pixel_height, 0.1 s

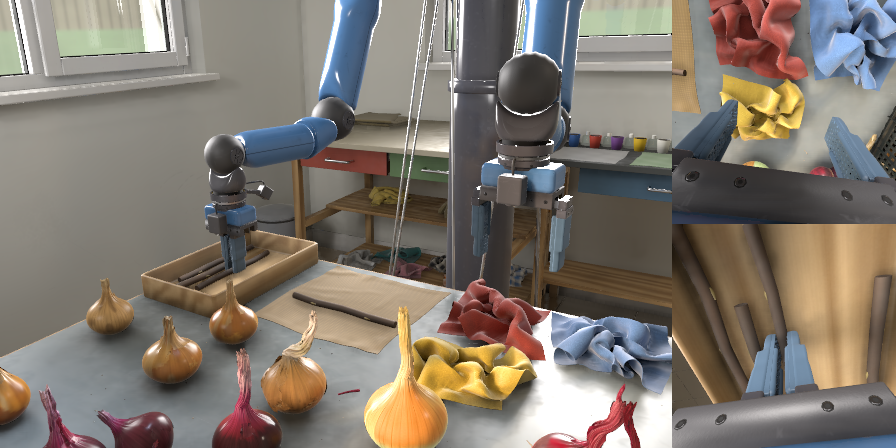R -216 432 1085, 0 100 0, 82 0 -57, 10. L 235 290 739, 0 100 0, 80 0 -60, 94. Base. Camera 452, -1 31 95, 100 3 0

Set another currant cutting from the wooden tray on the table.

R234260028500500500498 L517252162 B500500500
